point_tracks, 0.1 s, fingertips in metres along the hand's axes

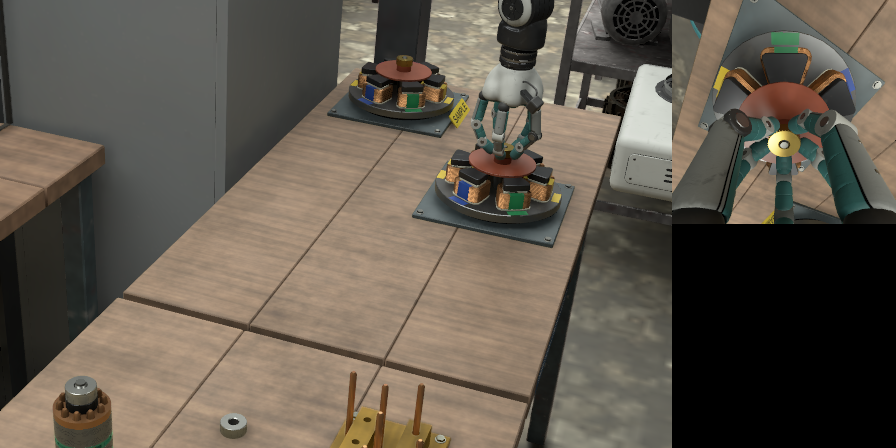R 288 -131 1842, -6 88 47, -73 -36 58, 28, tips 0 -21 146, 21 -7 146, 13 18 146, -13 18 146, -21 -7 146. Base. Camera 1707, 6 -88 -47
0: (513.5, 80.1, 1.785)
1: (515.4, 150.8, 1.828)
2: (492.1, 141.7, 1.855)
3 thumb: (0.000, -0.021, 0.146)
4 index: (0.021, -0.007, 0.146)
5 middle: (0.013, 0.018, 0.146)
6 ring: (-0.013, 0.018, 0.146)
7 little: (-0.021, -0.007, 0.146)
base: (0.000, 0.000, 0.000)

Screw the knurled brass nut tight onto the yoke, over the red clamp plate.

0: (513.4, 79.6, 1.785)
1: (508.4, 149.8, 1.828)
2: (498.8, 141.9, 1.855)
3 thumb: (0.000, -0.007, 0.139)
4 index: (0.001, 0.000, 0.135)
5 middle: (0.000, 0.001, 0.135)
6 ring: (-0.001, 0.002, 0.135)
7 little: (-0.002, 0.000, 0.135)
